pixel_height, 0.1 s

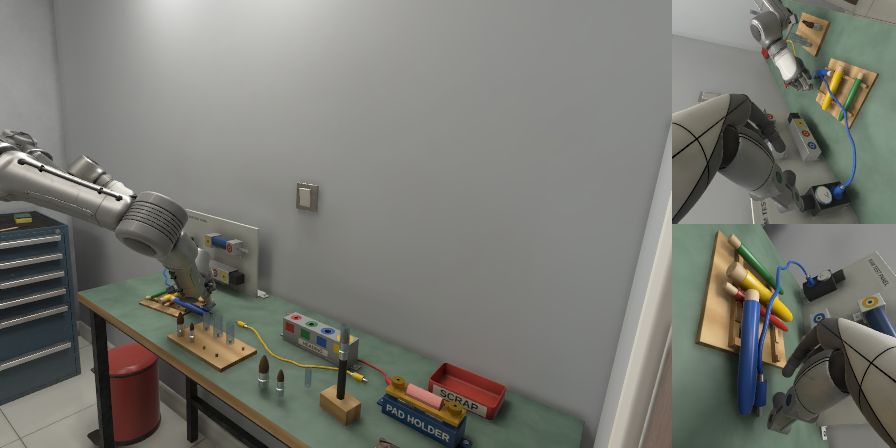R -369 538 1168, 30 90 31, -51 -12 85, 11, tips 17 32 122, 18 70 124, 7 47 80, -11 44 71. L -660 323 1335, 37 77 52, -82 0 58, 13, tips 16 -29 122, 18 -71 123, 7 -47 80, -10 -44 71. Base. Camera 567, 1 22 98, 100 -6 0

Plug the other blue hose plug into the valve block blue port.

R209301029499504500502t500498500i500501500m500500500r500500500 L139219244500500500501t500500500i500500500m500499500r500500499 B500500500
